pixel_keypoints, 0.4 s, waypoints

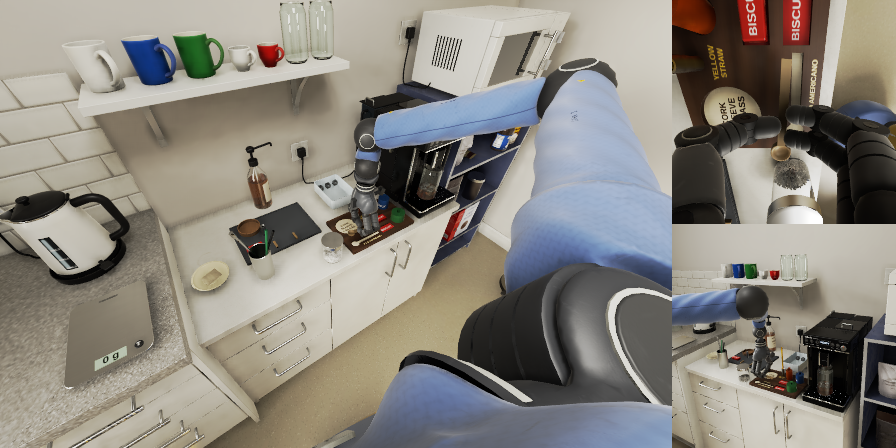R 94 16 971, 0 73 69, 49 60 -63, 3, tips 0 -15 158, 15 11 159, -15 11 160. Base. Head -34 44. Camera 742, 0 -72 -69

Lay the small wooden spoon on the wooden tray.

R528473510525508506526511513t500502499i500497498m500498499 B500500500 E505498
